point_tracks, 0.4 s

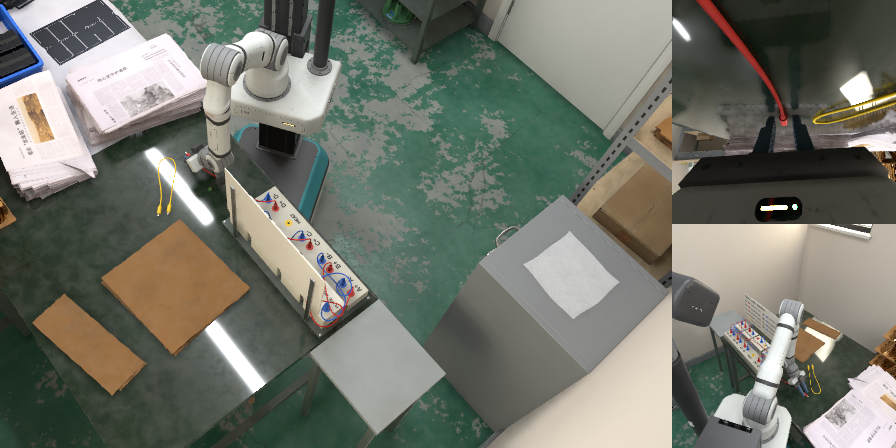R -490 -230 2226, -58 -12 81, -69 59 -41, 23. Base. Camera 1888, 10 -49 -87
0: (205.2, 156.6, 2.130)
1: (195.3, 151.8, 2.235)
2: (185.2, 158.8, 2.217)
base: (0.000, 0.000, 0.000)

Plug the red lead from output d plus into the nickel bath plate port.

0: (205.1, 156.7, 2.130)
1: (192.6, 153.8, 2.231)
2: (187.8, 157.1, 2.223)
